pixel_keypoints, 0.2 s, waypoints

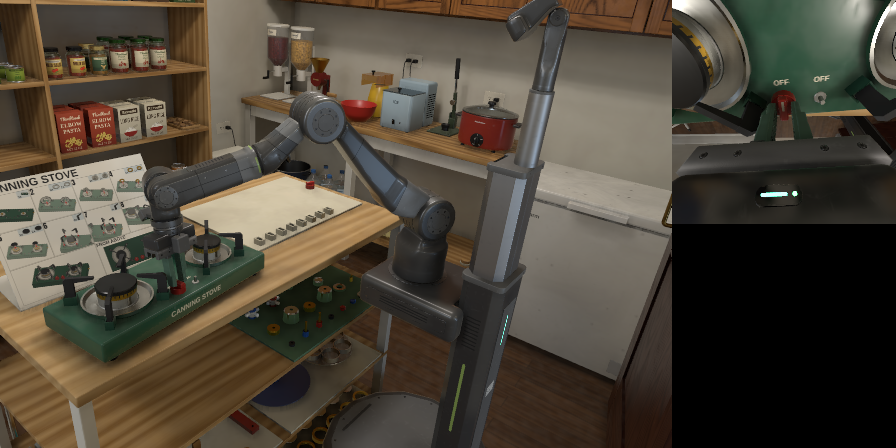R -368 126 1190, 5 94 35, 54 -32 78, 19. Base. Camera 732, 7 -91 -42

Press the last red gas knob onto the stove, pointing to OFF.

R333506499334584496349572501
